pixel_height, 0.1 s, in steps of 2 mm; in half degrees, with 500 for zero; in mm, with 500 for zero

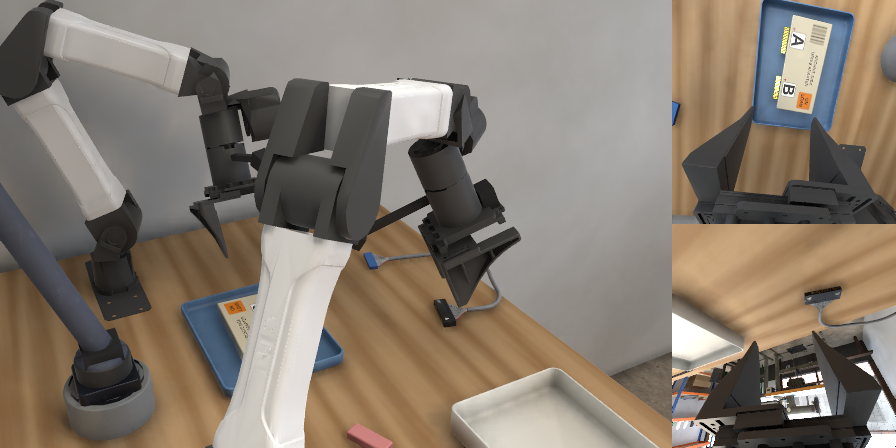R 143 481 785, 39 92 5, -15 1 99, 70. L -129 471 885, 17 93 -33, -92 3 -39, 75. Camera 1379, -1 45 89, 100 2 0

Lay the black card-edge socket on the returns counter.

R451283449500500500499 L252239457500500501500
